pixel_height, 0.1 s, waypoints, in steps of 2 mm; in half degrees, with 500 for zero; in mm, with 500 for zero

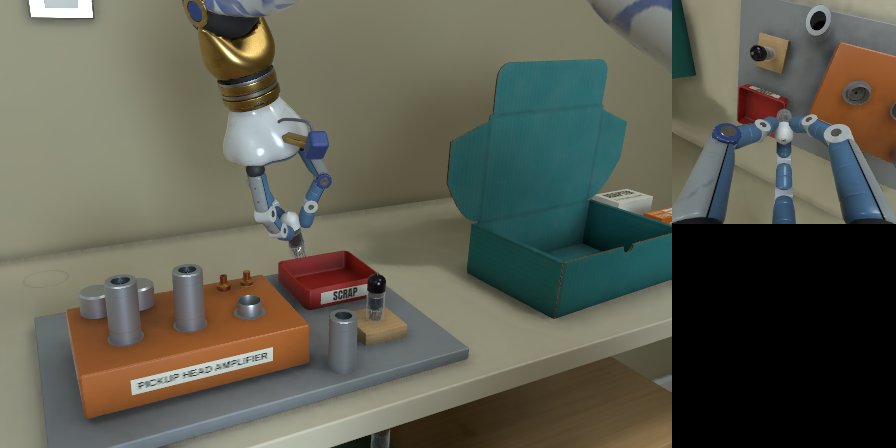R -47 238 669, 24 95 20, -95 28 -17, 15, tips 0 -16 146, 13 8 146, -14 8 146. Camera 1183, 1 34 94, 100 -3 0

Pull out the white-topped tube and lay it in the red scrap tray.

R305222465509489487486t500519490i475485482m524486483
